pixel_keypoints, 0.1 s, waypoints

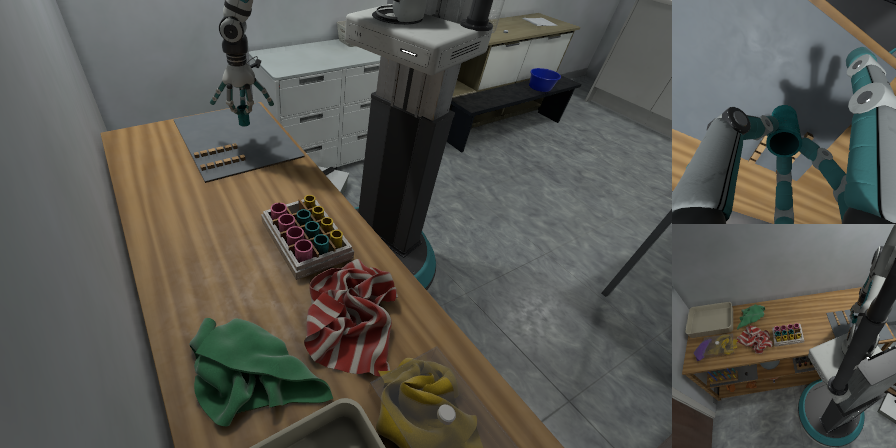R -314 -391 1310, -6 72 69, 10 69 -72, 31, tips 0 -23 146, 94 -31 143, 14 20 146, -14 19 146, -100 -33 140. Base. Camera 769, 5 -73 -68

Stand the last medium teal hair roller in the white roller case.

R418302417421353419423362425t500512494i495502502m494492495r506491495l502501501 B500500500
